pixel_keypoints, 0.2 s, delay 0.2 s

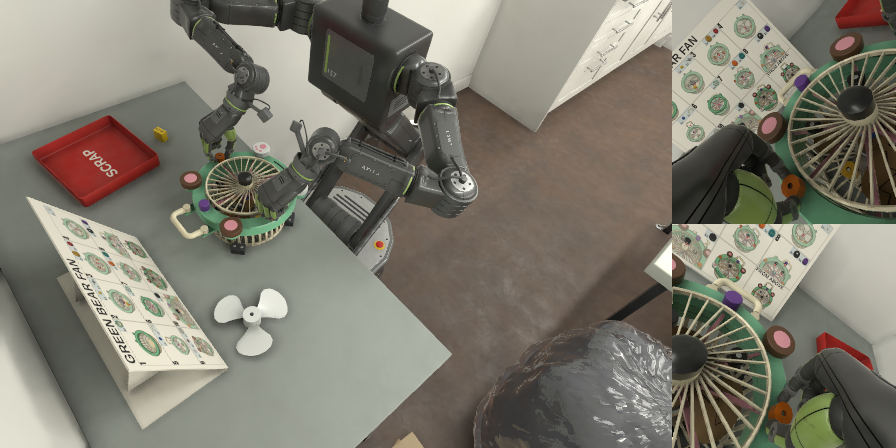R -298 -175 1137, -12 59 80, -83 38 -41, 8, tips 16 31 124, 16 64 125, 7 43 69, -10 41 61, -21 40 55. L -148 -28 1045, -12 60 79, 89 -29 35, 8, tips 15 -31 124, 15 -65 125, 7 -44 72, -10 -40 63, -21 -39 57. Base. Camera 962, 12 -60 -79

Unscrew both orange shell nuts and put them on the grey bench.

R379343501385393502382400501t500505499i500497499m500500497r500500497l500501498 L436429501438476501434485500t501496499i501505499m500500497r500500497l501499497 B500500500
